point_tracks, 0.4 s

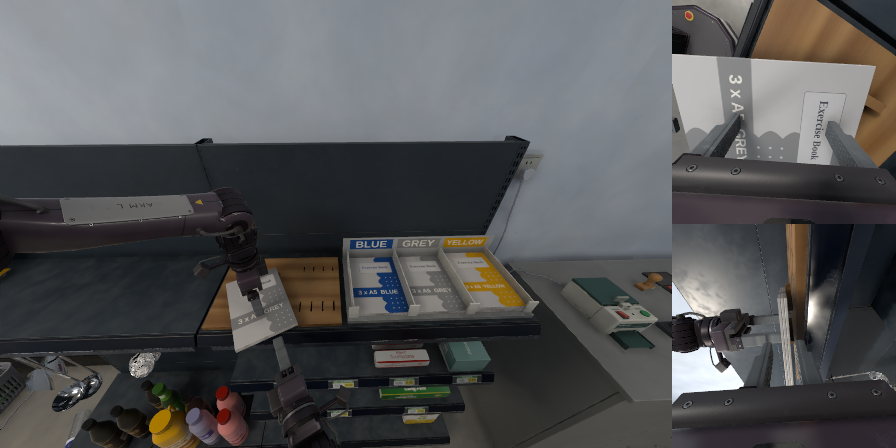R -127 280 507, -45 -52 73, 0 81 58, 26. L -216 191 604, 0 81 58, -43 -53 73, 100. Base. Camera 1595, 0 -82 -58
0: (296.4, 405.2, 0.420)
1: (277.5, 341.3, 0.494)
2: (280.5, 351.3, 0.521)
10: (244.2, 262.4, 0.534)
11: (251.4, 278.1, 0.648)
12: (258.6, 312.2, 0.560)
base: (0.000, 0.000, 0.000)

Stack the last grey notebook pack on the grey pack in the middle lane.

0: (295.8, 396.8, 0.431)
1: (277.4, 335.7, 0.505)
2: (280.3, 345.7, 0.532)
10: (244.0, 263.3, 0.535)
11: (251.2, 279.2, 0.649)
12: (258.2, 313.2, 0.560)
